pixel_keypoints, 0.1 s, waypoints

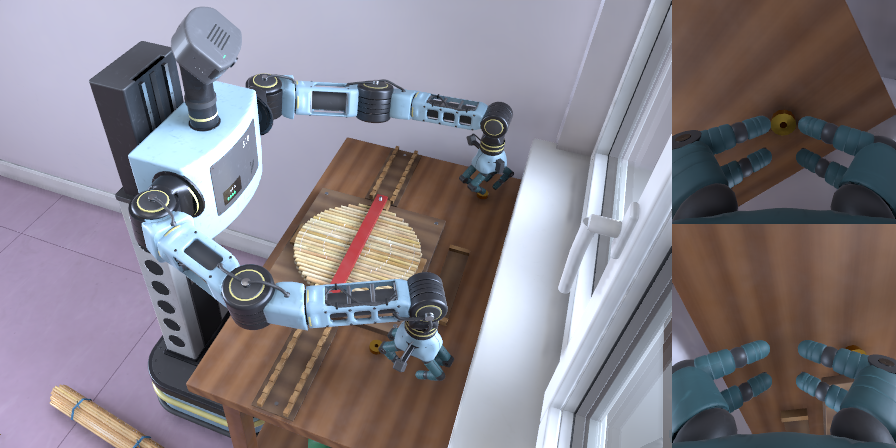R 154 285 1178, 0 71 70, -86 -36 37, 24, tips 19 -20 109, 19 20 109, -19 20 109, -19 -20 109. L 393 -91 1579, 3 72 69, 90 -33 30, 23, tips 19 20 109, 19 -19 109, -19 -20 109, -19 20 109. Base. Camera 1048, 1 -71 -70

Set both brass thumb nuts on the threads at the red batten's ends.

R555607507559670507542657505t500500500i500500500m500500500r500500500 L652394500651444499640450500t500499499i500500500m500500500r500500500 B501500500
